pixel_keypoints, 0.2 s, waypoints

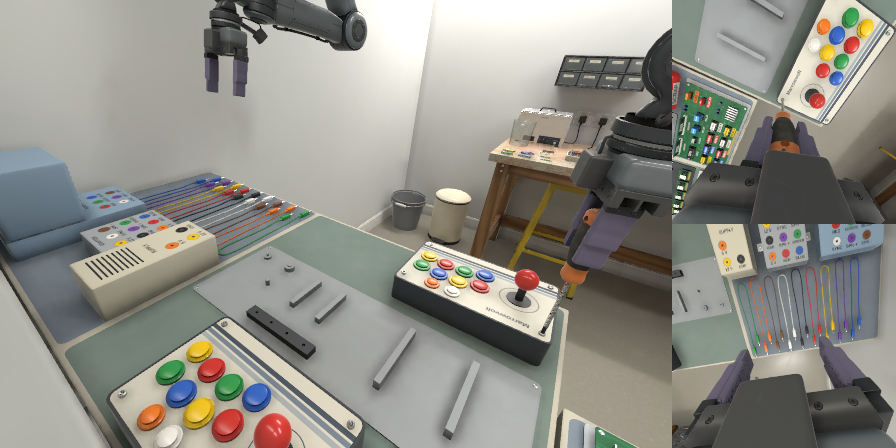R -265 -323 732, -14 93 35, -80 -31 51, 94. L 311 29 383, -7 86 51, 36 -46 81, 32. Base. Camera 400, 4 -88 -48

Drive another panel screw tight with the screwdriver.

R390212501 L799398504751526482740544529 B500500500
